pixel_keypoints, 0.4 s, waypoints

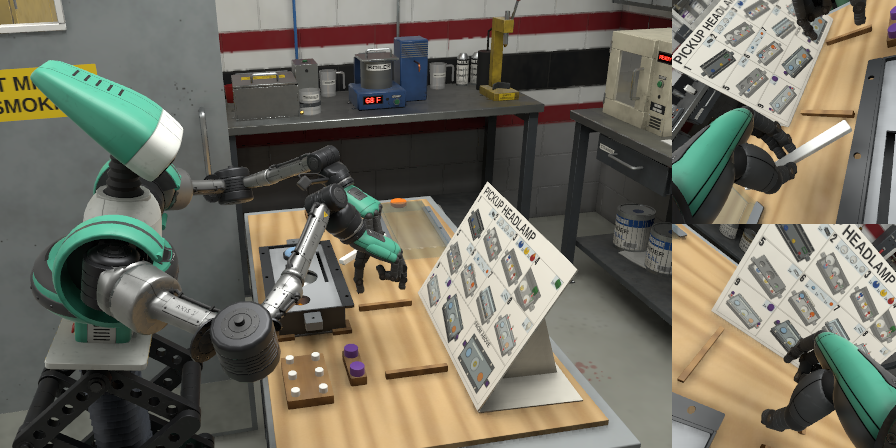R 91 123 1313, 4 91 41, 99 -8 9, 46, tips 15 5 125, 15 89 126, 6 44 75, -10 40 66, -21 39 60. L 66 47 1536, 11 93 34, -79 -12 60, 9, tips 15 -34 124, 24 -58 125, 6 -58 125, -10 -43 56, -22 -42 51. Base. Camera 773, -3 -92 -40

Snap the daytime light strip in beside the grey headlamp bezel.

R544509500526592500561588500t500500500i500500500m500500500r500500500l500500499 L499456494501527492510527501t502483494i497509497m499508496r500500500l500500500 B500500500
